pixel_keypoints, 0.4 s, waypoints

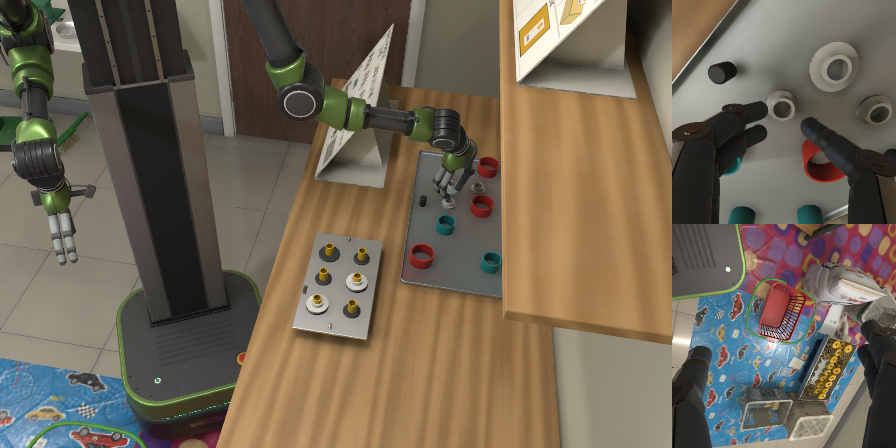R -596 41 1438, 7 89 45, 30 41 -86, 126, tips 0 -75 146, 12 74 147, -12 74 147. L 303 -91 1682, -3 70 72, 84 -37 39, 29, tips 0 24 145, 12 -22 147, -12 -22 147. Base. Camera 2012, 3 -70 -72

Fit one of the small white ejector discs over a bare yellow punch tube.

R220453500i500500500m500500500 L620407513t500500500i500500500m500499500 B500500500
